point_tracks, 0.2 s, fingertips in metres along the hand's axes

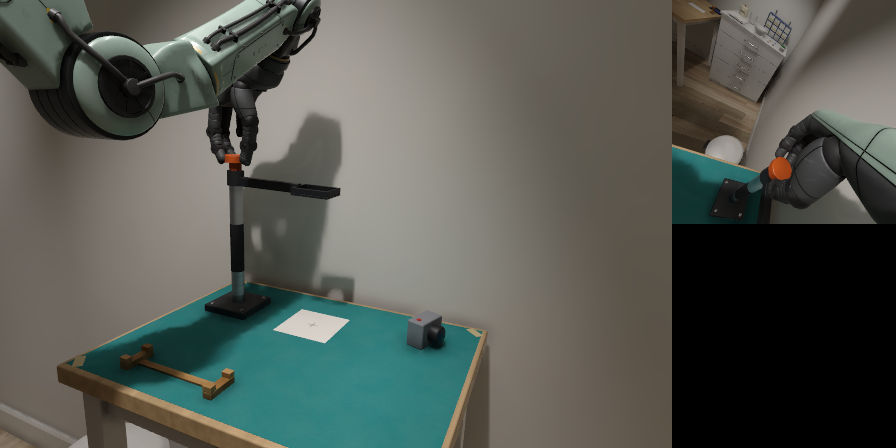R -177 -124 790, -2 98 22, -75 -16 64, 32, tips 20 30 149, 31 82 150, 8 81 150, -13 49 80. Camera 347, 3 -98 -22
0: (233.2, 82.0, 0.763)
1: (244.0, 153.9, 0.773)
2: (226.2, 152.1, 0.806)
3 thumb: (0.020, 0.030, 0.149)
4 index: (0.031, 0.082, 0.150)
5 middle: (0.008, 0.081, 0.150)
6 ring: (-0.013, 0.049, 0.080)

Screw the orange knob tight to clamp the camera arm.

0: (233.0, 82.1, 0.762)
1: (237.6, 153.8, 0.773)
2: (231.8, 152.5, 0.803)
3 thumb: (0.021, 0.047, 0.144)
4 index: (0.029, 0.074, 0.148)
5 middle: (0.008, 0.074, 0.147)
6 ring: (-0.013, 0.049, 0.076)
